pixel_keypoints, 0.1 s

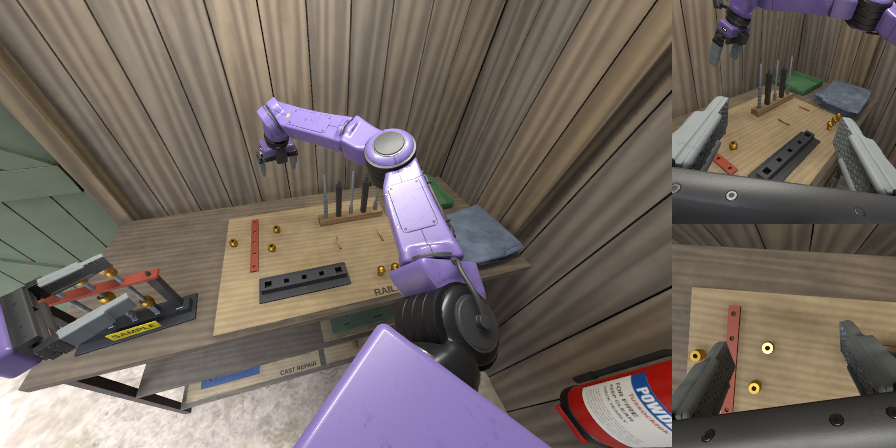R -198 -193 767, -20 39 90, 88 -33 34, 94. L -353 92 350, 63 -49 60, 77 50 -40, 94. Base. Head -50 44. Camera 685, 0 -71 -70

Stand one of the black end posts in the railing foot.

R440377499425421499457409499 L156681498289623499262556498 B500500443
